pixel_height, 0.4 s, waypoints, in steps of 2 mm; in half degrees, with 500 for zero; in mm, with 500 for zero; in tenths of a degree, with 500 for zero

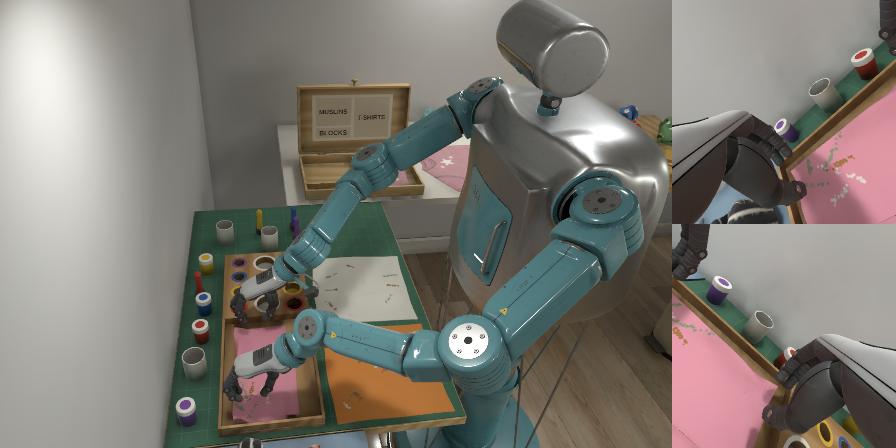R -152 862 812, -12 99 -2, -98 -12 -15, 34, tips 15 23 124, 21 71 125, 4 72 125. L -132 859 612, -12 99 -2, 98 12 15, 34, tips 15 -22 125, 21 -71 126, 4 -71 126. Base. Camera 1696, 2 59 81, 100 -4 0

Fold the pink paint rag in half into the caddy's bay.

R254316417500500500501t500500500i500500500m500500500 L253393415499500507501t500500500i500500500m500499500
